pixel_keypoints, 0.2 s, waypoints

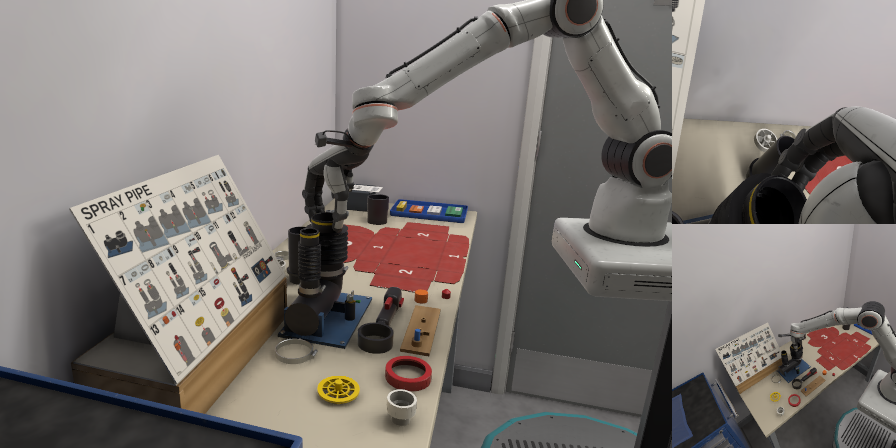R -20 -12 1193, -2 95 31, -53 -27 80, 60, tips 20 26 176, 34 107 177, 8 107 177, -14 61 79, -31 60 72. Base. Camera 586, 1 -95 -32

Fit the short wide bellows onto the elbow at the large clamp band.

R492429507500511512484500502t504545487i498477495m500478494r500500500l501500500
